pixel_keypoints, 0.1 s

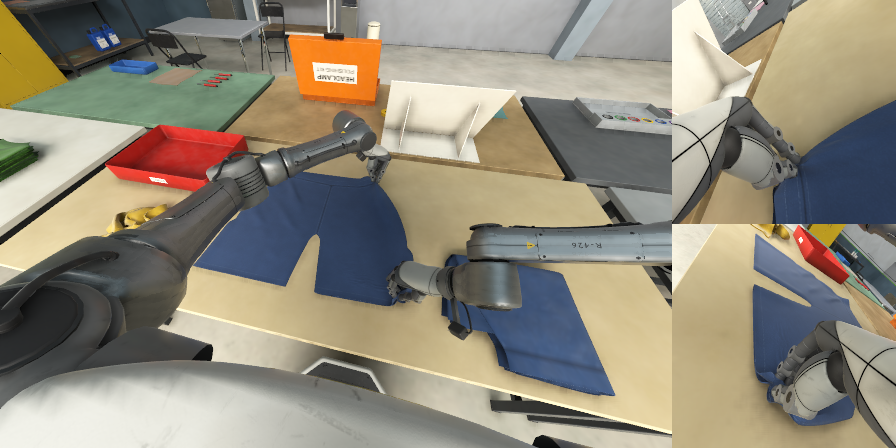R 165 182 577, -3 60 80, -78 -51 36, 0, tips 18 44 132, 23 60 135, 7 60 135, -11 56 132. L 144 -169 814, 0 62 79, -94 28 -22, 0, tips 17 -43 135, 27 -54 136, 2 -54 136, -11 -49 130. Base. Head 13 52. Camera 586, 0 -62 -79

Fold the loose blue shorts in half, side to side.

R577572482566605485559598485t503525488i498481492m499490496r500498500 L543386500t504466483i493518491m503512493r500498501 B500500500 E499500
